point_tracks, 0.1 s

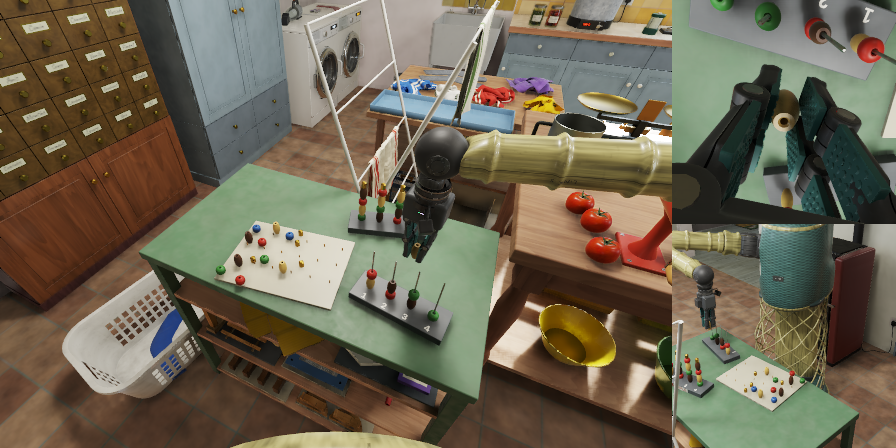R 175 50 700, 0 73 69, -84 -37 39, 17. Base. Head 0 43. Camera 680, 0 -74 -68
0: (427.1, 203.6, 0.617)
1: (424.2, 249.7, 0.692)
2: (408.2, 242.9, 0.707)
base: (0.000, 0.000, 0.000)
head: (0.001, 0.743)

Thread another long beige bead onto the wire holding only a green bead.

0: (450.2, 210.5, 0.578)
1: (444.0, 258.6, 0.653)
2: (428.2, 251.9, 0.666)
